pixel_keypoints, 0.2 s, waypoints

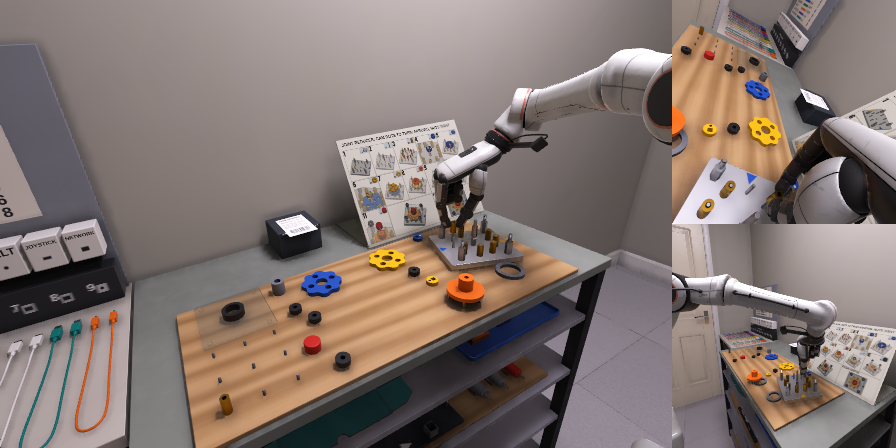R 290 -8 860, 1 92 39, -100 -2 7, 0, tips 22 53 176, 23 82 178, 10 64 89, -14 61 80, -31 60 72. Base. Camera 1257, -8 -91 -42

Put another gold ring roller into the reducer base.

R623429505621500505610499505t500512497i502489496m500500500r500500500l501499501 B500500500
